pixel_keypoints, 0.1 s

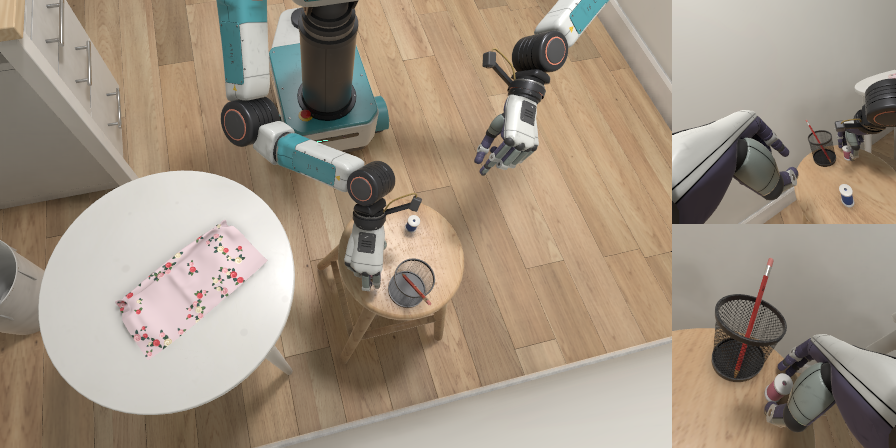R 86 101 946, 14 43 89, -20 90 -40, 47, tips 15 17 122, 24 79 123, 6 79 123, -9 31 78, -19 32 70. L 285 -117 844, -43 64 64, -7 -72 69, 5, tips 15 -31 122, 16 -64 123, 7 -36 87, -8 -32 79, -18 -32 70. Camera 1387, 3 -40 -92

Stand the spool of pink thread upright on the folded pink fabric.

R535537500541548498537586501t500504500i500498500m500495500r500500499l500500500 L688334500643402500647414500t500501500i500500500m500500500r500500500l500500501
